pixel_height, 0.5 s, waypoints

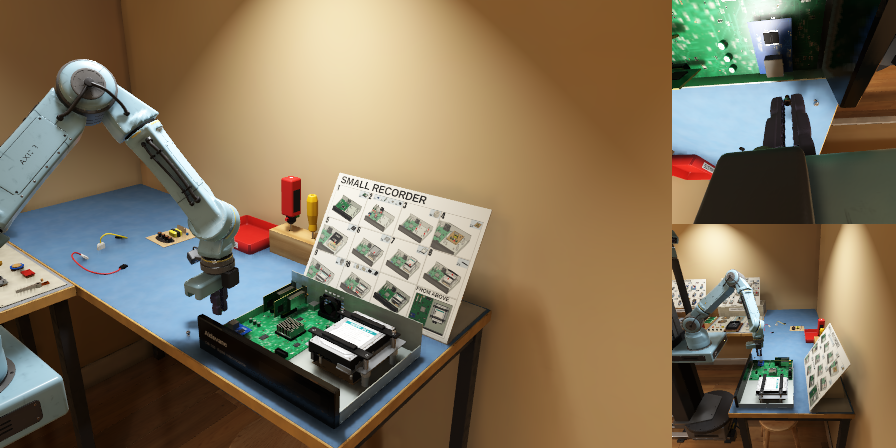R -233 583 997, 1 100 0, -52 1 -85, 8. Base. Camera 656, 1 37 93, 100 -2 0

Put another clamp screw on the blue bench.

R201317027500500500492
